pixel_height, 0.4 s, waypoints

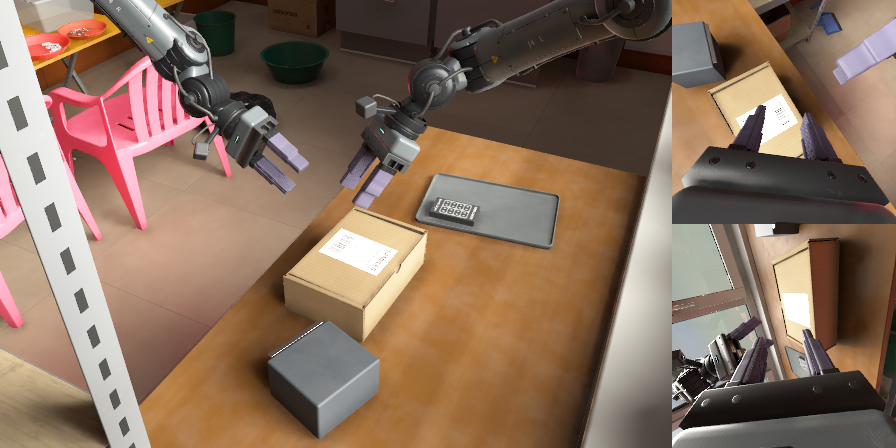R -79 576 914, 73 50 -46, -43 86 26, 50. L 30 578 869, -55 81 -19, -32 0 95, 50. Base. Camera 761, 0 60 80, 100 1 0

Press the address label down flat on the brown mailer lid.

R291174185500500500500 L360181197500499501500 B500500500
